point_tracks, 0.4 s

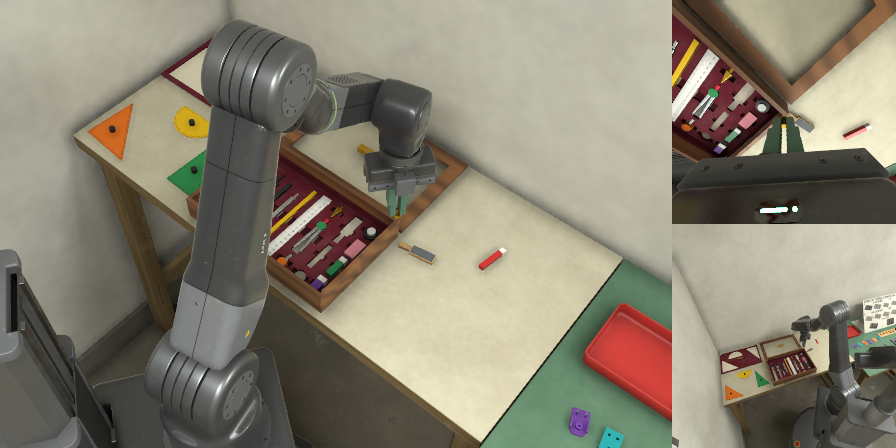R 105 -29 1359, 1 64 77, 98 -14 11, 6. Base. Camera 1148, 0 -61 -79
0: (399.4, 156.9, 1.268)
1: (388.2, 207.2, 1.358)
2: (403.1, 205.0, 1.361)
base: (0.000, 0.000, 0.000)

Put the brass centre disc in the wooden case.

0: (344.1, 182.6, 1.246)
1: (335.8, 231.1, 1.337)
2: (347.2, 234.1, 1.333)
